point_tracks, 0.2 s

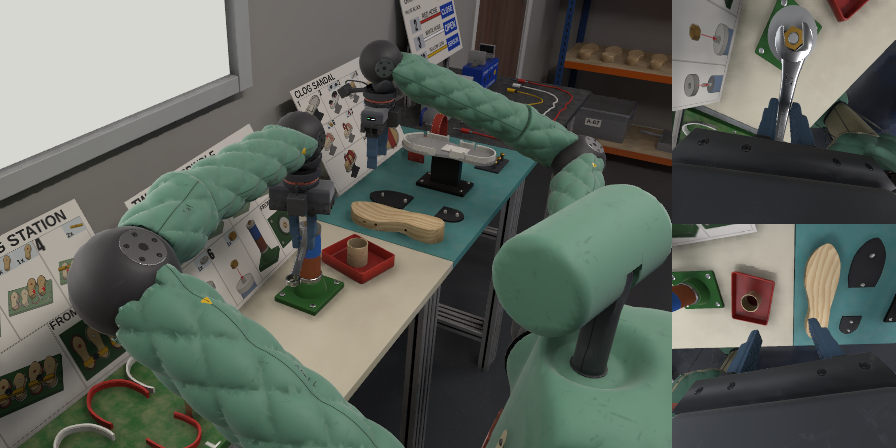R 90 -148 1459, -1 86 50, 33 -47 82, 66. L -60 32 1243, 1 87 50, 98 9 -18, 18. Camera 1681, 1 -86 -50
0: (378.2, 102.7, 1.399)
1: (370.4, 163.0, 1.424)
2: (381.5, 147.7, 1.495)
10: (300.4, 182.3, 1.183)
11: (312.6, 241.1, 1.240)
12: (292.9, 239.2, 1.247)

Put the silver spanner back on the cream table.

0: (378.1, 102.7, 1.399)
1: (370.4, 163.0, 1.425)
2: (381.4, 147.7, 1.495)
10: (298.7, 181.9, 1.183)
11: (307.7, 240.5, 1.241)
12: (292.4, 238.9, 1.246)
